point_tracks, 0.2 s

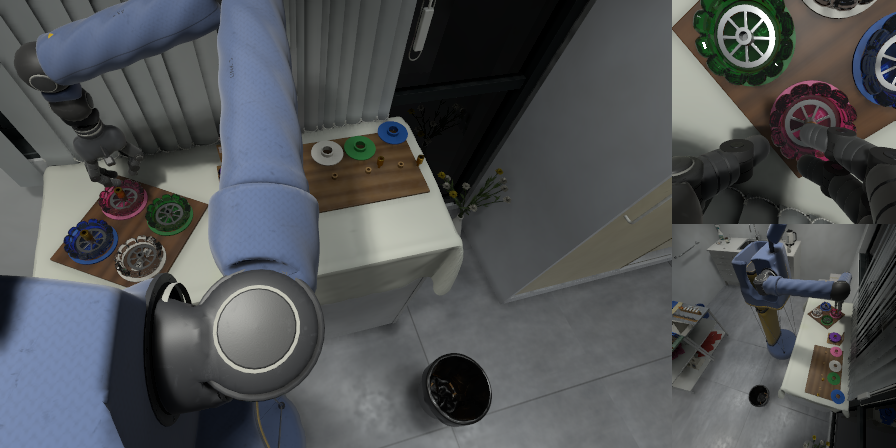R -579 -138 1046, -8 45 89, -85 43 -30, 25, tips 0 -24 177, 15 23 178, -15 23 178. Base. Camera 1908, 7 -51 -86
0: (101.4, 144.4, 0.939)
1: (129.9, 169.1, 1.052)
2: (113.1, 175.5, 1.039)
3: (0.000, -0.024, 0.177)
4: (0.015, 0.023, 0.178)
5: (-0.015, 0.023, 0.178)
base: (0.000, 0.000, 0.000)

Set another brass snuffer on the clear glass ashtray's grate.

0: (129.8, 140.1, 0.952)
1: (155.0, 165.4, 1.065)
2: (138.9, 171.7, 1.052)
